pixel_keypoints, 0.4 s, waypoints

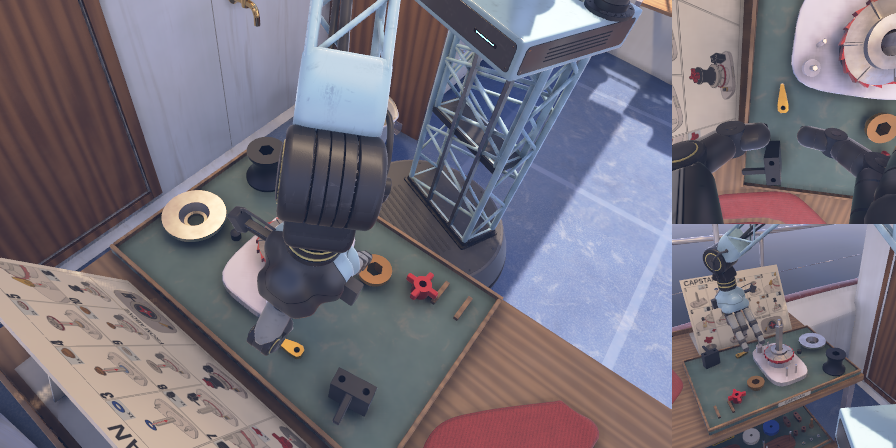R -54 117 623, -18 56 81, 55 -63 55, 27, tips 0 -26 158, 30 125 157, 0 24 160, -30 124 157. Camera 699, 7 -61 -79

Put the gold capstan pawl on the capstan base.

R457603605447678592469652579t500500500i500500500m500501500r500501499
